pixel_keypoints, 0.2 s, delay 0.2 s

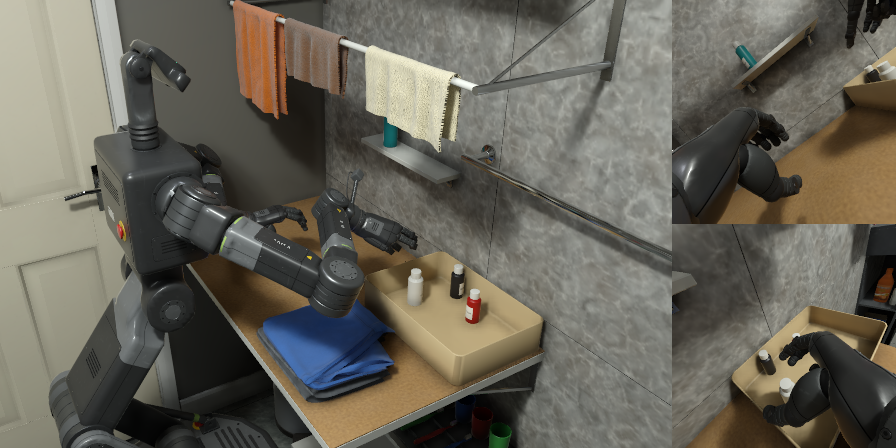R 162 36 1662, 44 32 84, 80 27 -53, 66, tips 15 6 124, 24 87 126, 6 87 125, -10 40 66, -21 39 60. L -115 31 1839, 63 54 56, -68 73 7, 50, tips 15 -14 124, 21 -79 125, 4 -80 125, -13 -80 122, -27 -82 109. Base. Camera 1806, -1 -89 -46

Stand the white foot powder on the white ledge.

R548528498552544498580560497t501500500i500500500m500499500r500500500l500500500 L430480500449530500468499500t501501500i500499500m500500500l500500500 B500500500
